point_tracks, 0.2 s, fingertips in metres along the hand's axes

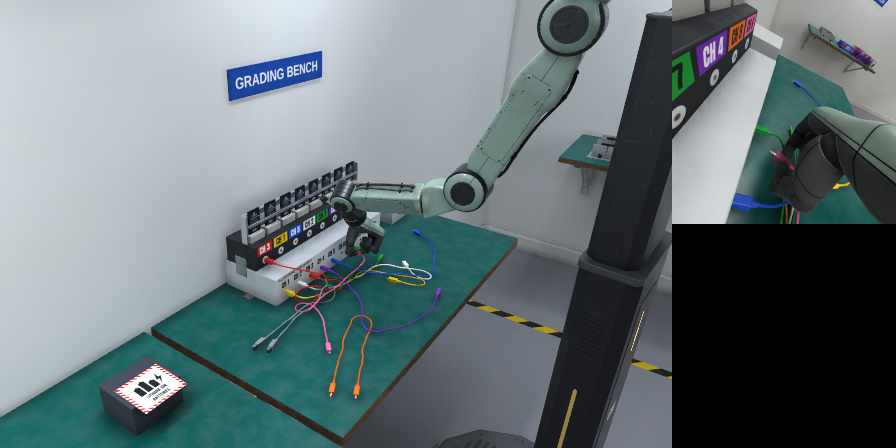R 71 98 1647, -17 88 45, 78 -16 61, 1, tips 24 41 128, 25 66 130, 8 55 75, -13 52 67. Base. Camera 860, 2 -90 -45
0: (365.7, 220.6, 1.594)
1: (355.5, 255.8, 1.641)
2: (360.6, 254.5, 1.653)
3 thumb: (0.024, 0.041, 0.128)
4 index: (0.025, 0.066, 0.130)
5 middle: (0.008, 0.055, 0.075)
6 ring: (-0.013, 0.052, 0.067)
base: (0.000, 0.000, 0.000)

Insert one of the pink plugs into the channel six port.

0: (364.8, 220.8, 1.596)
1: (354.7, 255.8, 1.643)
2: (359.7, 254.6, 1.655)
3 thumb: (0.026, 0.054, 0.121)
4 index: (0.027, 0.054, 0.124)
